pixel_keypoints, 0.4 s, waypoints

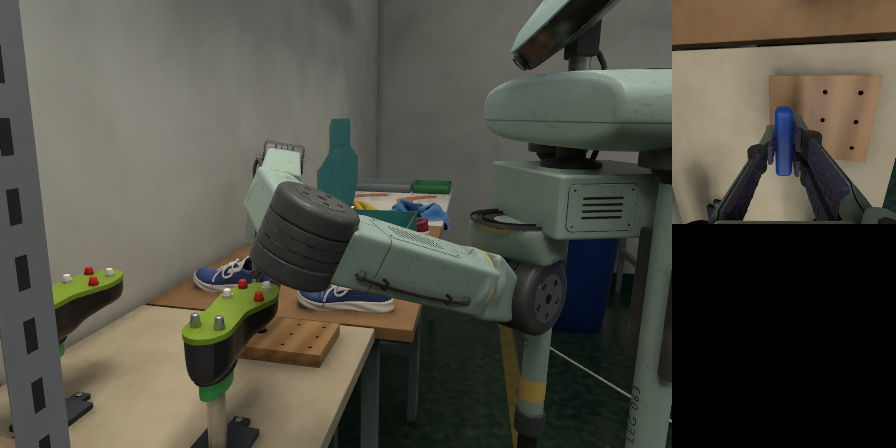R -132 128 957, -16 95 28, 95 23 -20, 16. Camera 420, 0 -98 -21

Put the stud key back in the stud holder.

R437517500425607498435612501
